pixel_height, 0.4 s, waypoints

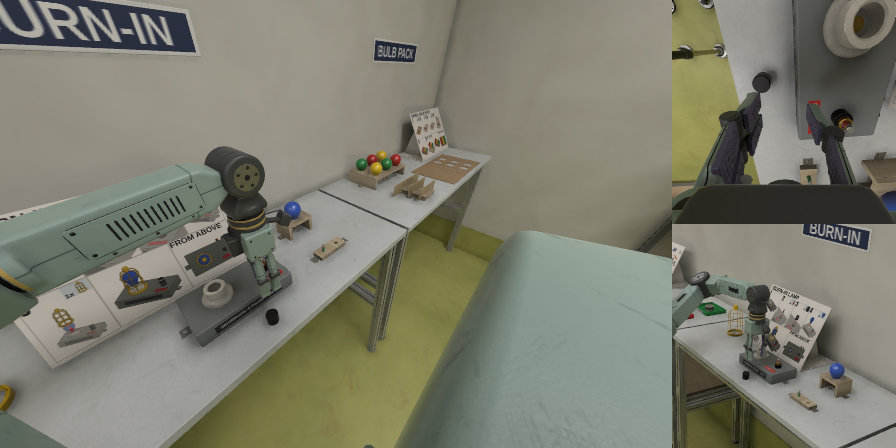R -161 378 340, -1 100 1, -67 -1 74, 50. Base. Camera 485, 0 57 82, 100 0 0

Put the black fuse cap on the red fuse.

R267297078500402499500 B500500500
